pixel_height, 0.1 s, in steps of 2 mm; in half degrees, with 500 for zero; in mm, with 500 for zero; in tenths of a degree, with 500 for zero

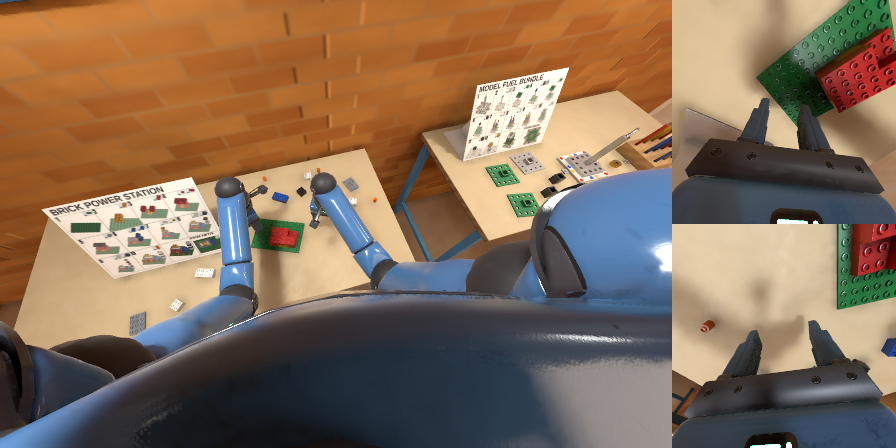R -39 765 388, -1 100 0, -98 -1 17, 67. L -308 761 370, 0 100 0, 60 0 -80, 40. Base. Camera 1571, 0 90 43, 100 0 0

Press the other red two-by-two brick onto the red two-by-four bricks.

R325219403500500500500 L254223404500500500500 B501542466
